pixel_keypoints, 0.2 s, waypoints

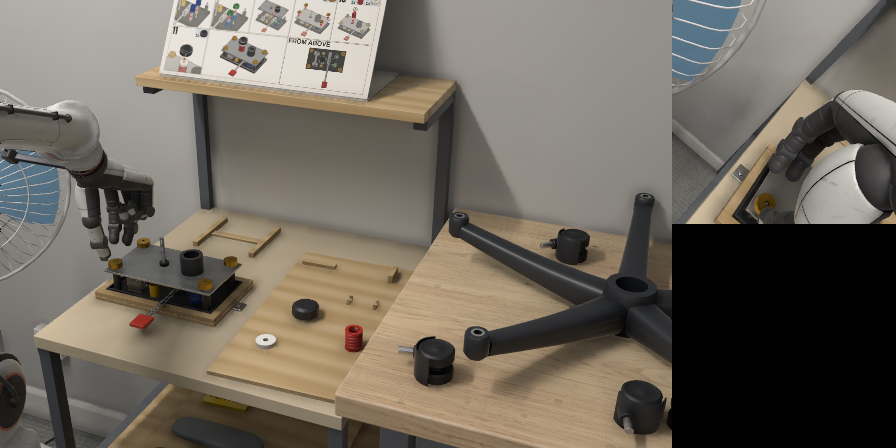R -407 33 1477, 0 90 43, 23 -42 88, 40, tips 21 37 176, 34 96 178, 9 100 178, -14 57 94, -30 55 85. Base. Camera 785, 1 -90 -44

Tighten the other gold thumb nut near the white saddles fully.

R275428509278529510287509507t499500500i500501500m500497500r500500500l500500500 B500500500
